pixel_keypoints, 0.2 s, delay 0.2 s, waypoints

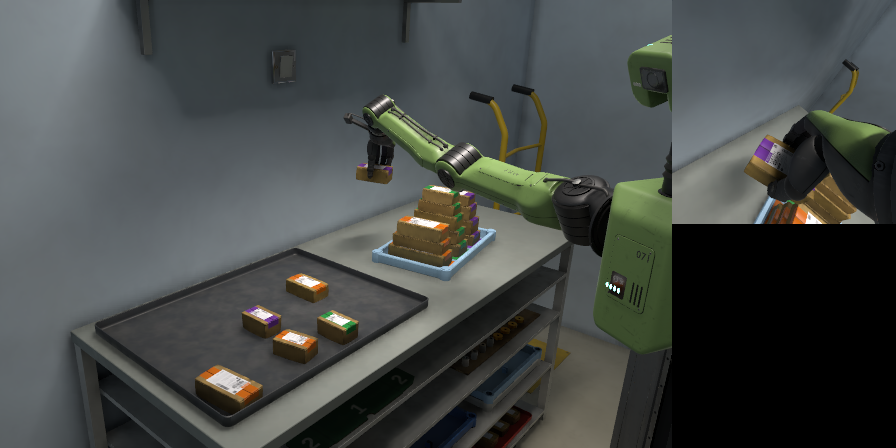R 109 -154 1691, -13 90 42, 35 -35 87, 48, tips 15 13 124, 21 77 126, 4 77 125, -13 76 121. Base. Camera 1438, 2 -94 -34

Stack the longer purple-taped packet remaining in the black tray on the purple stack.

R546357502537421506542414499t500517498i500491499m500495499r500497499 B419507403
